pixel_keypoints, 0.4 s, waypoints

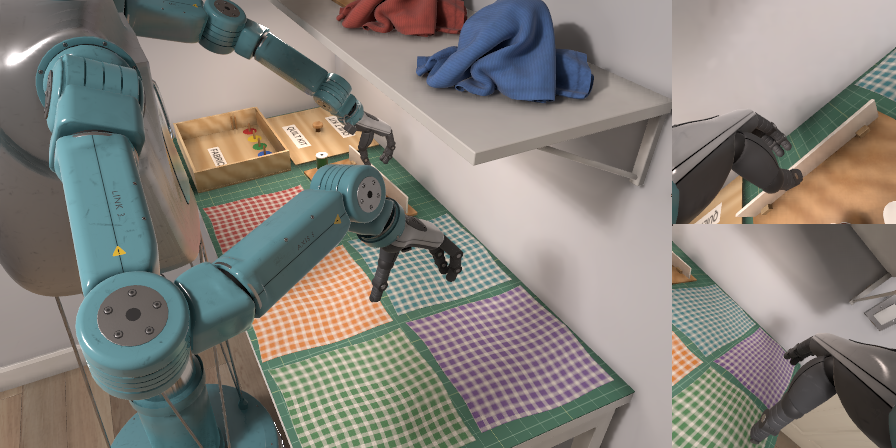R 110 84 817, 4 80 59, 91 -27 31, 96, tips 15 -12 123, 21 106 124, 4 106 125. L 100 -158 1398, 4 80 59, -89 29 -34, 32, tips 15 -23 124, 21 -70 125, 4 -70 125. Base. Camera 1587, -4 -80 -59

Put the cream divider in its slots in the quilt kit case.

R578484500 L540360517530428516550419517t500500500i500500500m500500500
